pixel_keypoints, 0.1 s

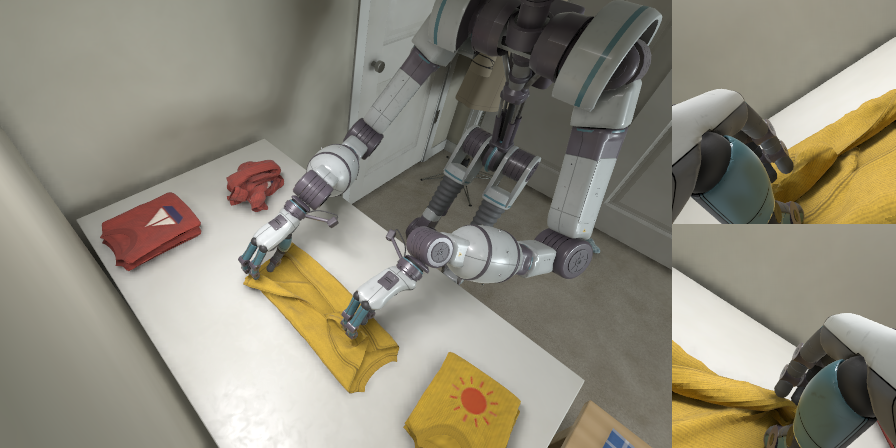R -196 121 973, -33 81 49, -66 17 -73, 33, tips 22 32 153, 30 84 154, 6 85 154. L 51 239 874, -34 81 48, 65 -16 74, 33, tips 21 -31 153, 30 -84 155, 6 -84 155. Base. Camera 841, 5 -68 -73

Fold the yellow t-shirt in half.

R441508505439555508427562517t500500500i500500500m500500500 L542588501533632511517647509t500500500i500500500m500500500 B500500500
